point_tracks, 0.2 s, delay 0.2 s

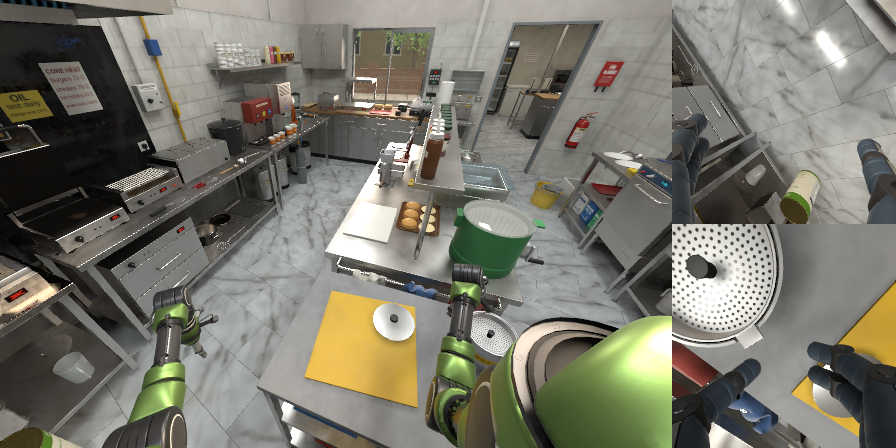R 447 320 878, -2 82 57, -87 27 -42, 41, tips 0 -29 146, 12 29 146, -12 28 146. L -474 378 851, -19 45 87, 34 86 -37, 126, tips 0 75 145, 12 -74 147, -12 -74 147. Base. Camera 1816, 0 -81 -59
0: (470.1, 289.7, 0.809)
1: (464.4, 308.3, 0.890)
2: (453.3, 315.4, 0.865)
3: (0.000, -0.029, 0.146)
4: (0.012, 0.029, 0.146)
5: (-0.012, 0.028, 0.146)
10: (187.8, 328.6, 0.746)
11: (202.4, 353.3, 0.823)
12: (196.8, 310.2, 0.878)
13: (0.000, 0.075, 0.145)
14: (0.012, -0.074, 0.147)
15: (-0.012, -0.074, 0.147)
base: (0.000, 0.000, 0.000)

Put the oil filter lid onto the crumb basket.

0: (431.5, 288.2, 0.859)
1: (429.6, 305.5, 0.942)
2: (418.3, 312.4, 0.916)
5: (-0.012, 0.029, 0.146)
10: (187.8, 328.7, 0.746)
11: (202.4, 353.3, 0.823)
12: (196.8, 310.3, 0.878)
